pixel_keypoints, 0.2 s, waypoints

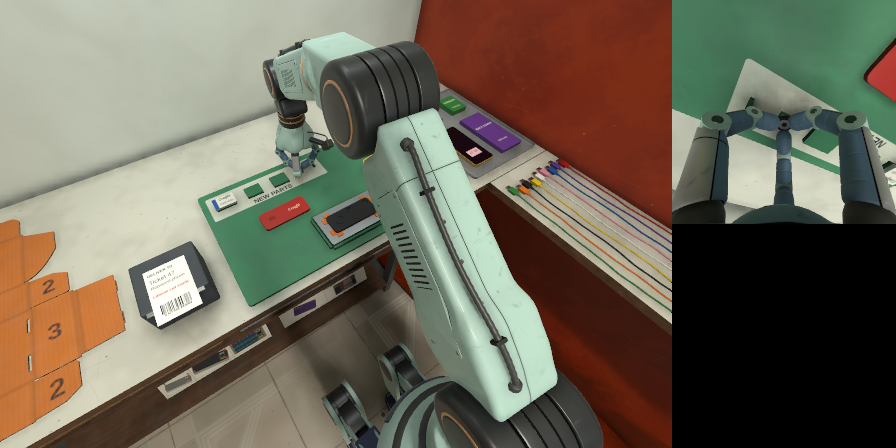R -98 -145 808, 1 59 81, -84 44 -31, 13, tips 0 -14 132, 13 7 132, -12 7 132. Base. Camera 1384, 0 -59 -81

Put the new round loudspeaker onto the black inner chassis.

R457359495466414493459418498t500503498i496497497m505498497 B500500500
